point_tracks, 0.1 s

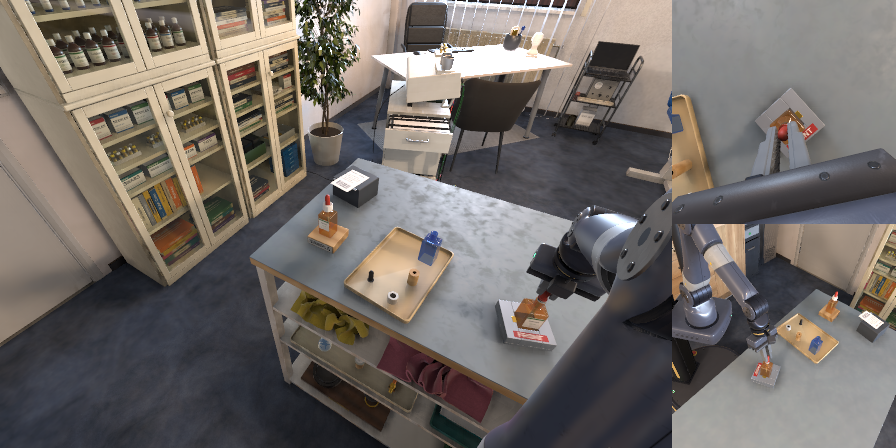R 429 136 639, 19 54 82, 80 39 -45, 12. Base. Camera 666, 0 -75 -66
0: (572.4, 264.5, 0.540)
1: (538.6, 286.2, 0.646)
2: (556.3, 294.0, 0.631)
base: (0.000, 0.000, 0.000)

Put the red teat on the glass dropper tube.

0: (571.7, 265.2, 0.542)
1: (538.6, 287.1, 0.647)
2: (555.0, 294.3, 0.634)
